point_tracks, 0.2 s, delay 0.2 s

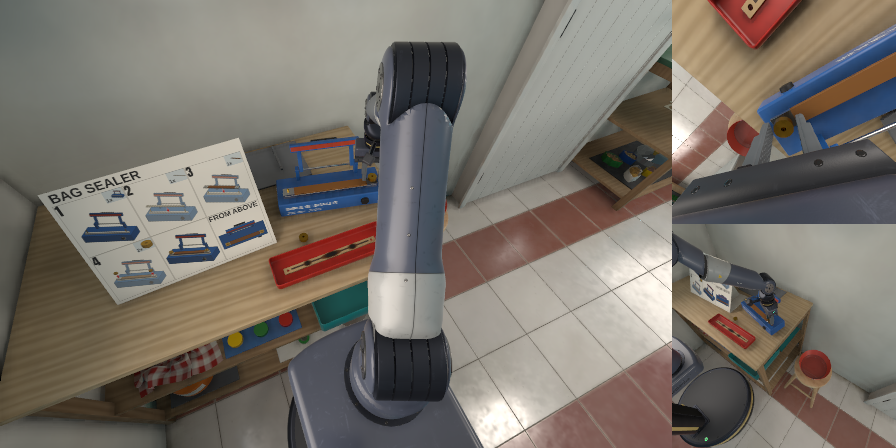R 106 -141 871, 0 58 82, -100 -4 3, 35. Base. Head -22 54. Camera 724, 0 -58 -81
0: (375.7, 142.5, 0.773)
1: (380.5, 175.4, 0.870)
2: (361.7, 174.8, 0.871)
base: (0.000, 0.000, 0.000)
head: (-0.379, 0.949)

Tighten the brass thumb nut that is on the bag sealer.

0: (375.8, 142.7, 0.773)
1: (377.0, 170.3, 0.882)
2: (365.4, 180.4, 0.859)
